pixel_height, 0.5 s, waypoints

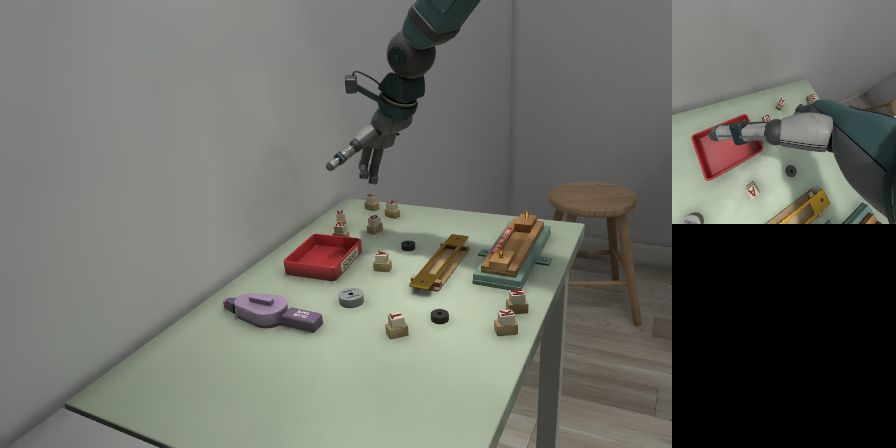R 25 346 985, -26 89 -38, -11 36 93, 50, tips 89 5 101, 23 68 98, 5 71 104. Base. Camera 473, -4 39 92, 100 10 0

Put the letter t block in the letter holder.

R360186122483542504521t476479509i500500500m500500500 B500500500
